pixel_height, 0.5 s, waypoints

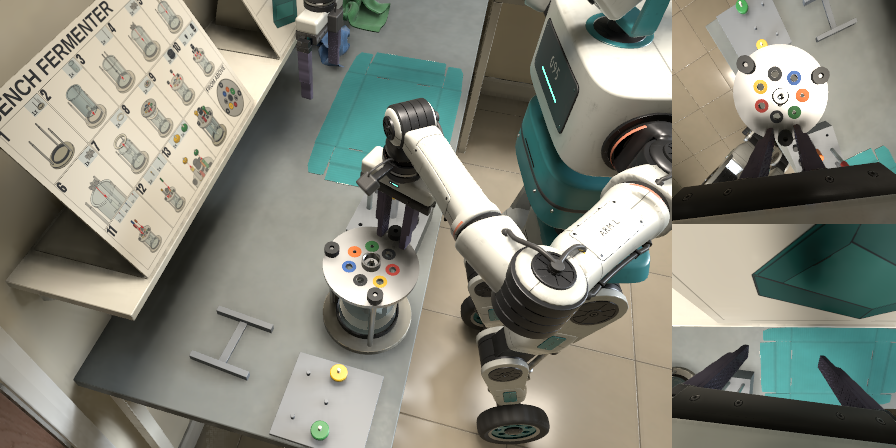R -31 740 1031, 0 100 0, 41 0 91, 128. L 106 777 611, 0 100 0, -80 0 60, 36. Base. Camera 973, 0 77 63, 100 0 0

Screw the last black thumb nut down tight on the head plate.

R320074232500500500500 L393233196500376500500 B500500500
